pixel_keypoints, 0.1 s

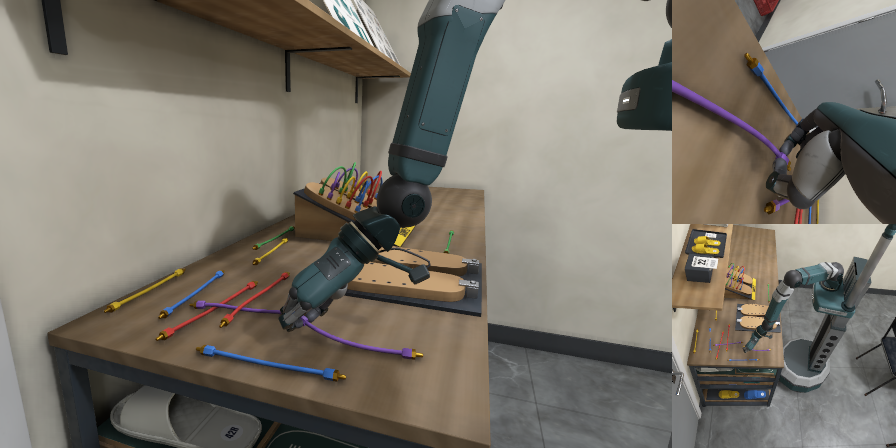R -55 147 591, -39 72 57, -69 18 -70, 2, tips 18 33 106, 19 55 108, 7 44 65. Base. Camera 307, 1 -97 -25

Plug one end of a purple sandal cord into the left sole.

R498516475471601475462607480t499499499i501495498m500501500 B500500500
